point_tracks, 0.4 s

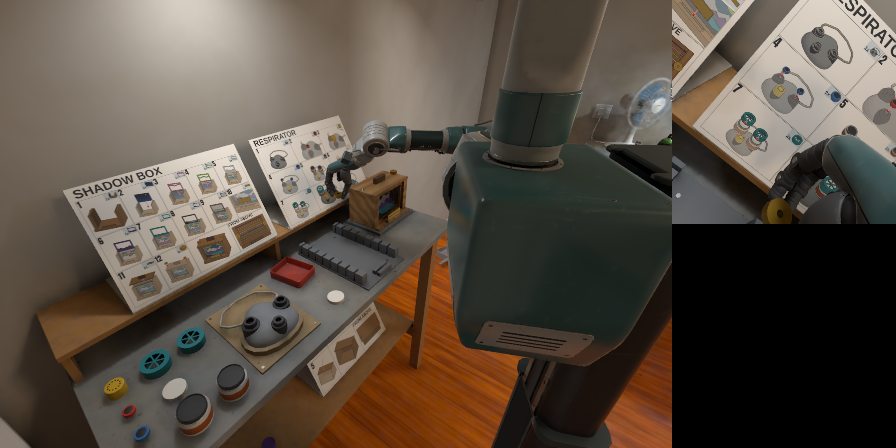R 7 -95 990, -3 82 57, -78 -37 50, 18, tips 15 30 124, 24 63 125, 7 63 125, -10 43 56, -22 42 51. Base. Camera 1447, -4 -87 -50
0: (338.7, 155.8, 0.922)
1: (342.3, 194.4, 0.981)
2: (332.6, 190.3, 1.000)
3: (0.015, 0.030, 0.124)
4: (0.024, 0.063, 0.125)
5: (0.007, 0.063, 0.125)
6: (-0.010, 0.043, 0.056)
7: (-0.022, 0.042, 0.051)
base: (0.000, 0.000, 0.000)

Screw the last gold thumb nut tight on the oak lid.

0: (356.9, 146.3, 0.996)
1: (359.5, 182.6, 1.052)
2: (354.5, 180.5, 1.067)
3: (0.017, 0.043, 0.120)
4: (0.023, 0.058, 0.124)
5: (0.006, 0.057, 0.123)
7: (-0.021, 0.041, 0.052)
